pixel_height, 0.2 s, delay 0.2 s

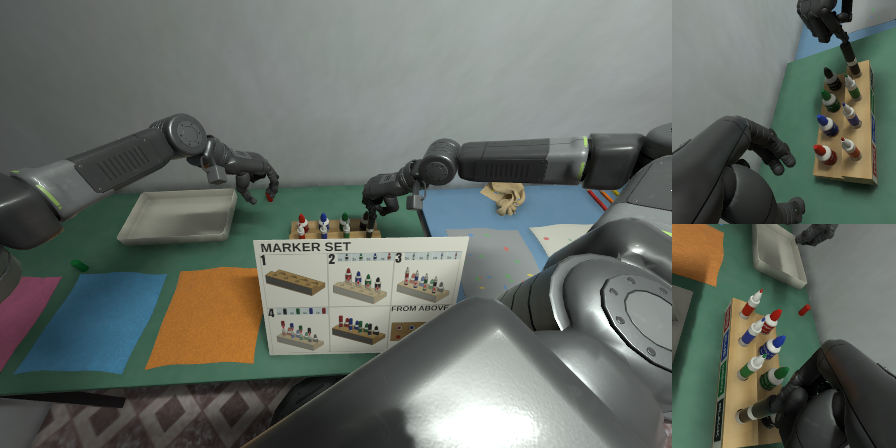R 101 517 434, 0 100 0, -91 0 42, 0, tips 21 44 80, 17 47 124, 6 44 75, -10 41 66, -22 39 60. L -182 456 445, 0 100 0, -79 0 -62, 30, tips 15 -24 124, 24 -70 126, 7 -69 126, -10 -40 66, -21 -39 59. Base. Head -30 52. Camera 680, 0 79 61, 100 0 0

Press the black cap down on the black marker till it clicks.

R374215158500500500500t501500500i499501500m500500500r500500500l500500500 L261194224500500500501t500500500r500500500l500500500 B500500500
